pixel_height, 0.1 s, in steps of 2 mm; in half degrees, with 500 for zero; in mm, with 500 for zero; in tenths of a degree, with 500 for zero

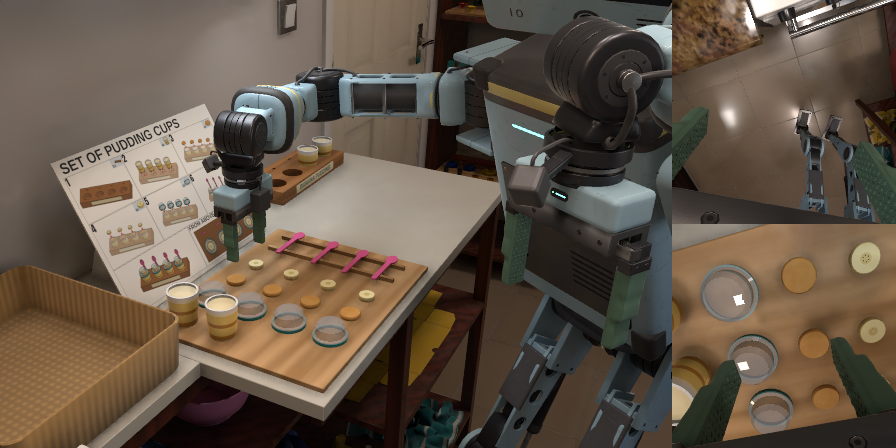R -146 587 1142, 1 100 2, 48 -2 88, 70. L 209 335 557, 0 100 0, -51 0 86, 110. Base. Camera 1560, 1 43 90, 100 -2 0

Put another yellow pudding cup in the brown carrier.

R238259486500500500500 L560299612500500500500 B500500500
